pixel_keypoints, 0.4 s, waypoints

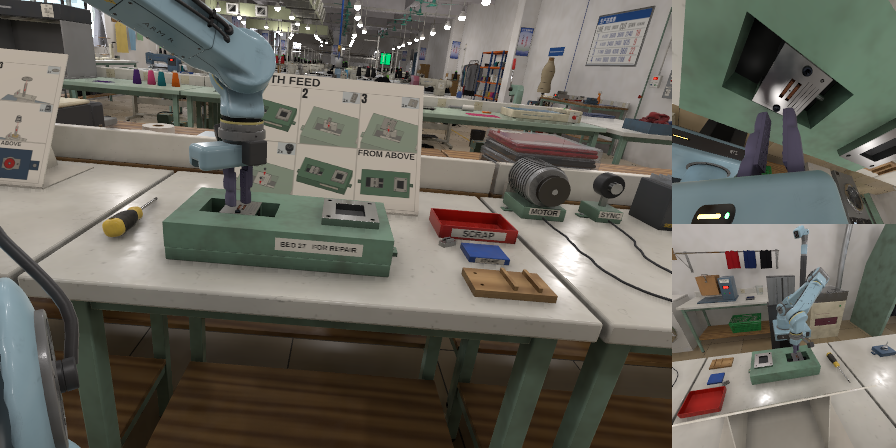R -149 -45 659, -8 93 36, 70 -20 68, 15. Base. Camera 298, 8 -93 -36

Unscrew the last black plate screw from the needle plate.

R406350491396464514417467471
